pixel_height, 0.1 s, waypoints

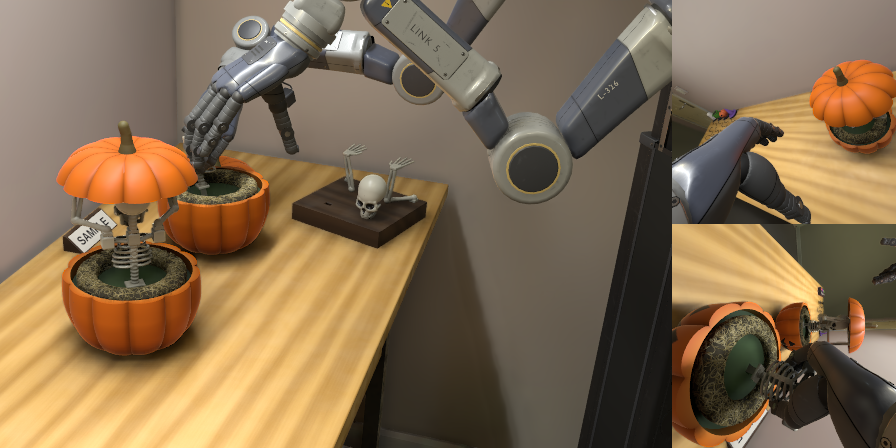R -208 589 1456, -61 79 -9, 20 4 -98, 24, tips 17 28 123, 23 66 124, 7 68 123, -10 43 55, -22 42 51. L -86 397 1031, 0 100 0, 94 0 34, 96, tips 15 12 123, 21 -106 124, 4 -106 125, -13 -107 122, -28 -104 102. Base. Camera 737, 2 43 90, 100 -6 0

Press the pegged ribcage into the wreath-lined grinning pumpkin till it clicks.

R197162148506500512485t502525492i500490497m499490498r500500500l500500500 L243147341500500500500 B500500500
